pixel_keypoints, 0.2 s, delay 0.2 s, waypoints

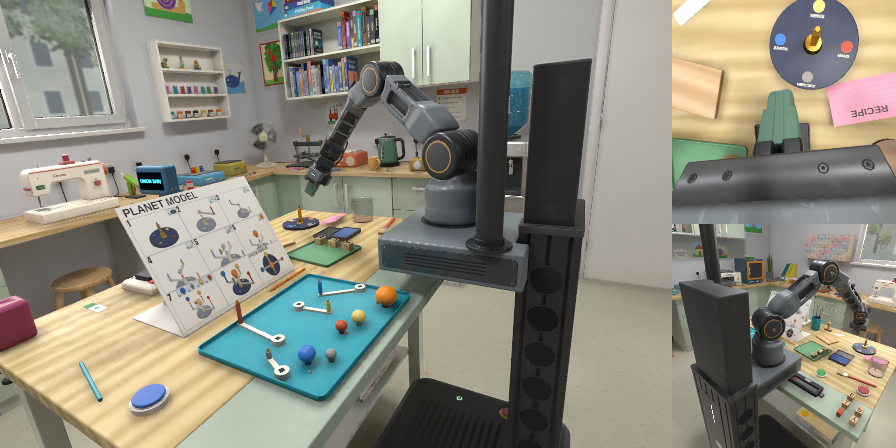R -97 -124 1436, -44 76 48, 44 -28 85, 0. Base. Camera 437, -8 -96 -28

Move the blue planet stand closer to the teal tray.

R485414513468455503476451523 B500500500
